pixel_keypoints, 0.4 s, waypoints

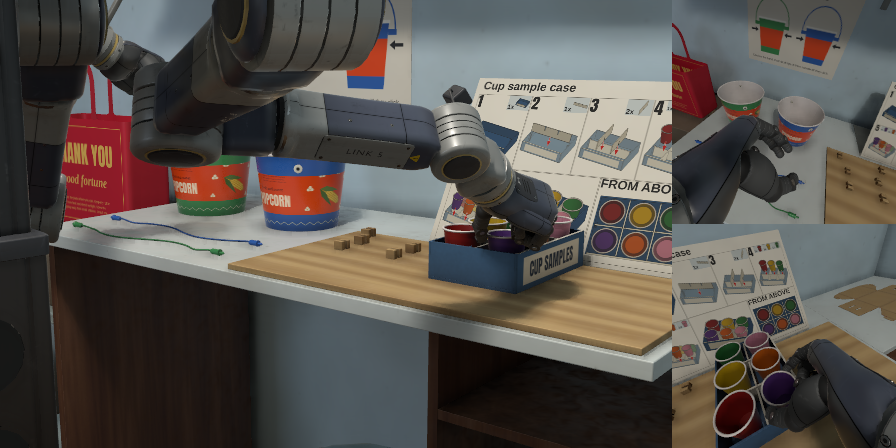R 224 12 1198, -9 57 82, 99 -4 13, 34, tips 15 13 125, 15 80 125, 6 44 71, -10 40 64, -22 39 58. L -232 -185 1434, 71 70 8, -8 19 -98, 28, tips 15 -25 124, 23 -68 126, 7 -69 125, -10 -40 66, -21 -39 59. Base. Camera 319, -1 -98 -19

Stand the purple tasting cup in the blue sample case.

R694429500648514500691511500t500499500i500501500m500500500r500500500l500500500 L296239500347323502355320498t500500500m500500500r500500500l499500500 B500500500
